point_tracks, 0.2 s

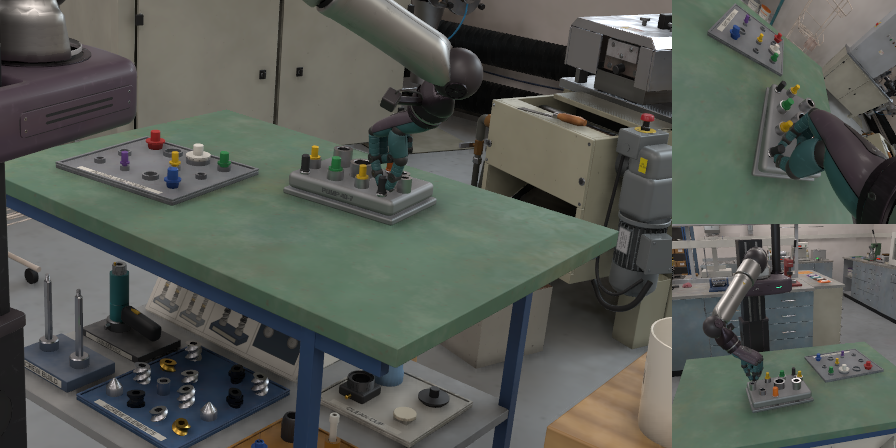R 79 -70 1757, -10 92 38, -61 -36 71, 1, tips 14 34 124, 16 56 124, 7 45 63, -10 43 56, -22 41 51. Base. Camera 621, 7 -93 -36
0: (392.4, 108.5, 1.712)
1: (387.8, 181.9, 1.750)
2: (379.6, 177.7, 1.765)
3: (0.014, 0.034, 0.124)
4: (0.016, 0.056, 0.124)
5: (0.007, 0.045, 0.063)
6: (-0.010, 0.043, 0.056)
7: (-0.022, 0.041, 0.051)
base: (0.000, 0.000, 0.000)

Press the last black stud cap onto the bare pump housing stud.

0: (392.0, 107.0, 1.710)
1: (387.1, 180.4, 1.747)
2: (379.3, 176.4, 1.762)
3: (0.018, 0.058, 0.114)
4: (0.020, 0.034, 0.114)
6: (-0.011, 0.043, 0.056)
7: (-0.021, 0.041, 0.051)
